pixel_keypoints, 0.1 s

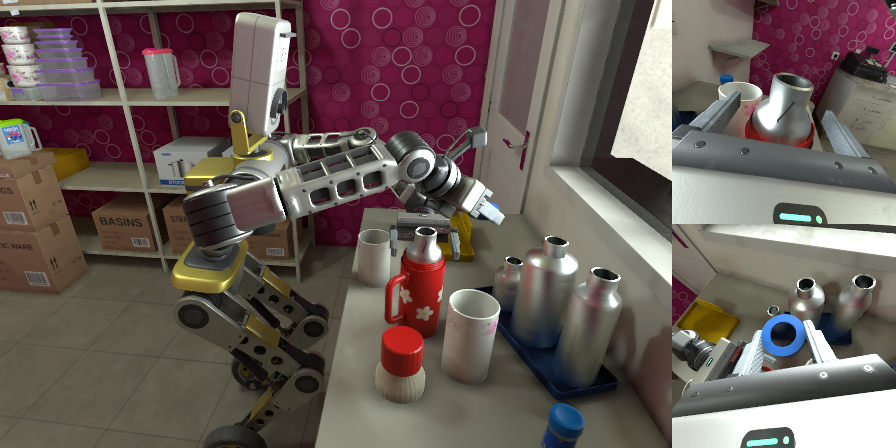R 259 -23 712, 73 36 58, 45 38 -81, 51. L 177 54 806, -14 48 -86, -99 -5 13, 110. Base. Camera 1340, -2 -90 -44

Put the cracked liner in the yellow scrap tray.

R606437500632470495657488506 L584485496555522493621527492 B500500500
